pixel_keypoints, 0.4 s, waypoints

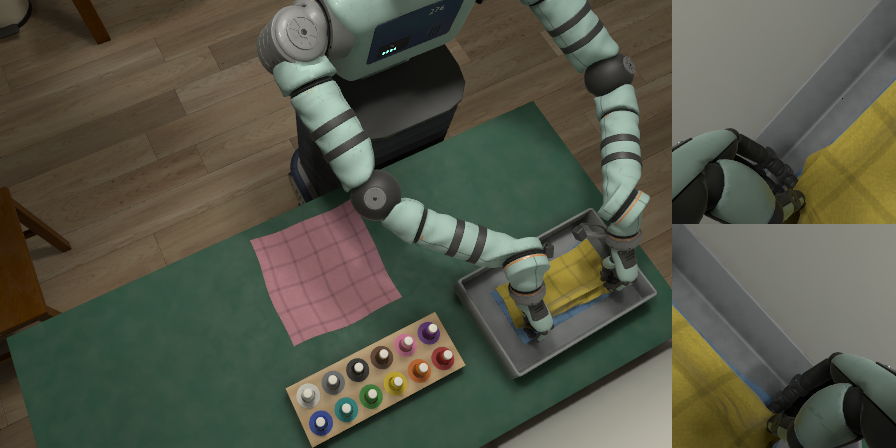R 390 202 1124, -1 36 93, 47 82 -31, 0, tips 13 40 102, 19 47 105, 4 48 104. L 567 115 1163, -2 36 93, -48 -82 31, 0, tips 16 -38 102, 19 -49 104, 4 -39 106. Base. Camera 1152, 1 -36 -93

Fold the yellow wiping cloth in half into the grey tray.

R711630501687642501692655501t506530480i497474486m499490495 L796556500765576500771588500t502471481i497520490m501515490 B500500500
